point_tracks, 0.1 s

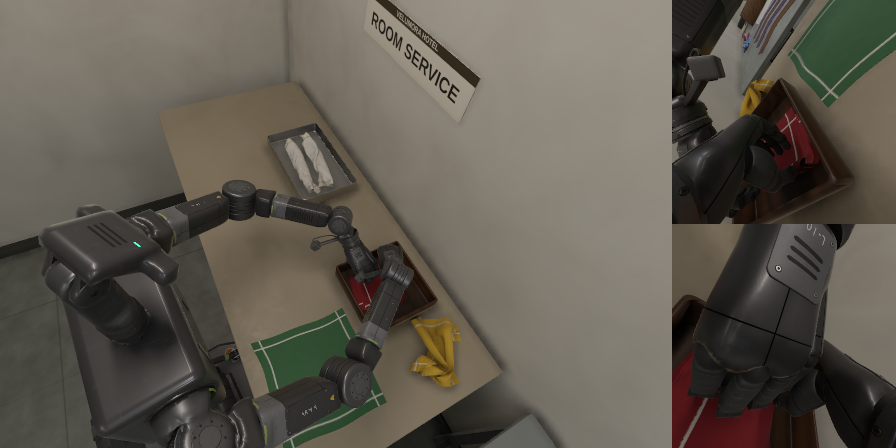R 167 140 1153, 14 46 88, -11 -87 48, 26, tips 15 26 125, 21 67 125, 4 67 125, -13 68 122, -28 70 109. L 78 165 1127, 14 47 87, -48 -74 47, 25, tips 15 -27 125, 21 -67 126, 4 -67 125, -13 -68 122, -28 -69 109. Base. Camera 1875, 8 -56 -82
0: (383.8, 250.4, 1.048)
1: (385.7, 270.6, 1.142)
2: (383.2, 258.0, 1.164)
3: (0.015, 0.026, 0.125)
4: (0.021, 0.067, 0.125)
5: (0.004, 0.067, 0.125)
6: (-0.013, 0.068, 0.122)
7: (-0.028, 0.070, 0.109)
10: (355.4, 259.4, 1.022)
11: (355.1, 267.6, 1.138)
12: (362.1, 278.6, 1.116)
13: (0.015, -0.027, 0.125)
14: (0.021, -0.067, 0.126)
15: (0.004, -0.067, 0.125)
16: (-0.013, -0.068, 0.122)
17: (-0.028, -0.069, 0.109)
base: (0.000, 0.000, 0.000)

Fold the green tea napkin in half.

0: (385.6, 247.0, 1.029)
1: (387.3, 268.0, 1.123)
2: (384.7, 255.1, 1.145)
4: (0.021, 0.068, 0.125)
5: (0.004, 0.068, 0.125)
10: (356.4, 255.6, 1.004)
11: (355.9, 264.3, 1.119)
12: (363.1, 275.5, 1.098)
13: (0.015, -0.026, 0.125)
16: (-0.013, -0.067, 0.122)
